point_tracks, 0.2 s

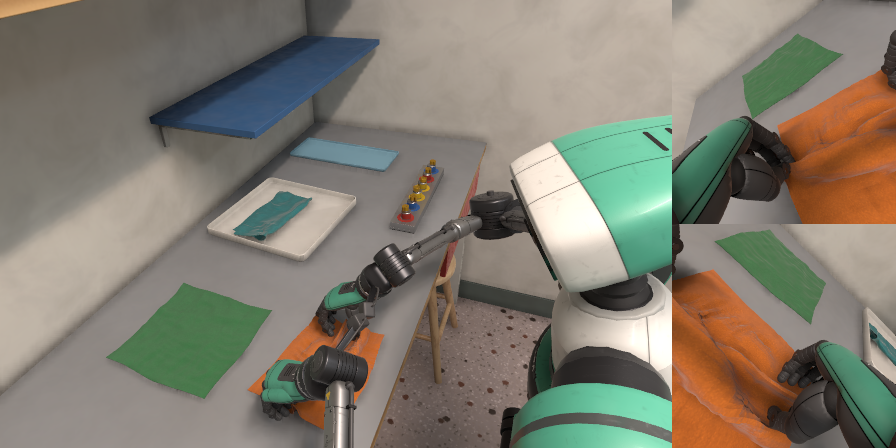R 14 227 993, 5 83 55, -93 -17 34, 33, tips 16 26 123, 20 71 124, 4 76 124, -12 81 122, -27 83 109. L -71 311 839, 5 75 66, 89 27 -38, 0, tips 15 -52 119, 22 -59 125, 4 -56 125, -12 -52 122, -28 -54 109. Base. Camera 760, -5 -83 -56
0: (338.8, 288.5, 0.926)
1: (353.5, 334.9, 0.984)
2: (330.0, 328.7, 1.002)
3: (0.016, 0.026, 0.123)
4: (0.020, 0.071, 0.124)
5: (0.004, 0.076, 0.124)
6: (-0.012, 0.081, 0.122)
7: (-0.027, 0.083, 0.109)
10: (286.7, 360.9, 0.760)
11: (299.8, 401.4, 0.835)
12: (290.1, 396.8, 0.843)
13: (0.015, -0.052, 0.119)
14: (0.022, -0.059, 0.125)
15: (0.004, -0.056, 0.125)
16: (-0.012, -0.052, 0.122)
17: (-0.028, -0.054, 0.109)
base: (0.000, 0.000, 0.000)

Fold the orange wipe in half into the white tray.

0: (338.2, 289.1, 0.929)
1: (362.1, 337.7, 0.980)
2: (321.2, 327.1, 1.011)
3: (0.015, 0.005, 0.124)
4: (0.021, 0.095, 0.124)
5: (0.004, 0.088, 0.125)
6: (-0.012, 0.086, 0.122)
7: (-0.027, 0.086, 0.110)
10: (286.4, 361.0, 0.761)
11: (299.5, 401.5, 0.836)
12: (289.8, 396.9, 0.843)
13: (0.022, -0.086, 0.092)
14: (0.019, -0.030, 0.110)
15: (0.005, -0.042, 0.118)
17: (-0.028, -0.055, 0.109)
